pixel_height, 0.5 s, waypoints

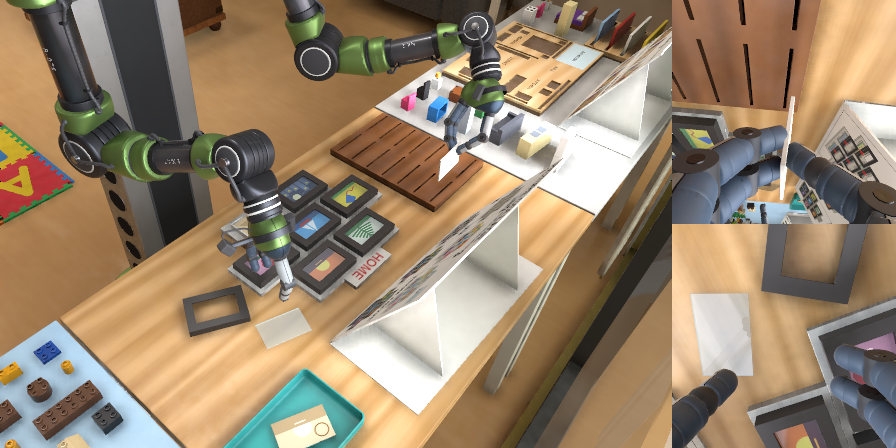R -86 767 626, 0 100 0, -55 0 83, 64, tips 0 -41 146, 12 42 147, -12 39 147. L 285 716 954, -37 82 -43, 76 0 -65, 0, tips 0 8 144, 12 -5 146, -12 -6 146. Base. Camera 839, 2 71 71, 100 -4 0

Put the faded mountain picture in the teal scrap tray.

R253207064502469501499t500500500i500497500m500500500 L457145124t500468478i500530481m500530480 B500500500
